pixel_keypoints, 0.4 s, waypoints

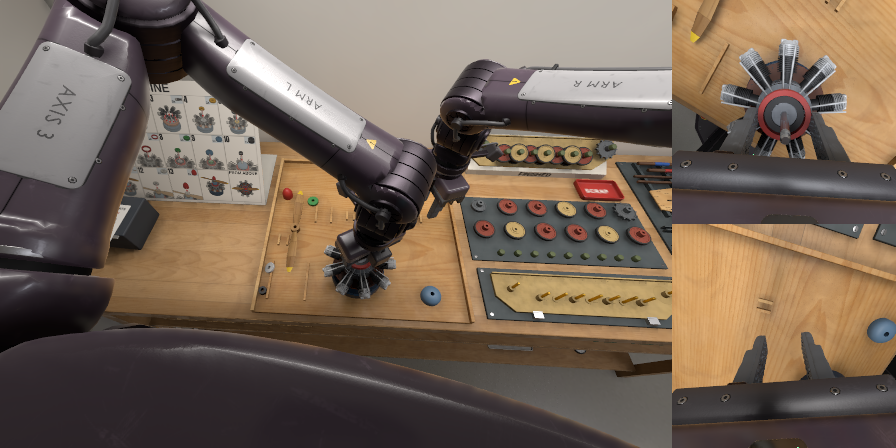R 205 -42 650, 0 53 85, 29 81 -51, 37. L 52 65 591, -7 40 91, 89 -39 24, 55. Base. Head 13 58. Camera 650, 0 -53 -85

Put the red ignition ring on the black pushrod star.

R607415500585456500596485500 L535515508537539503511556510 B500500500
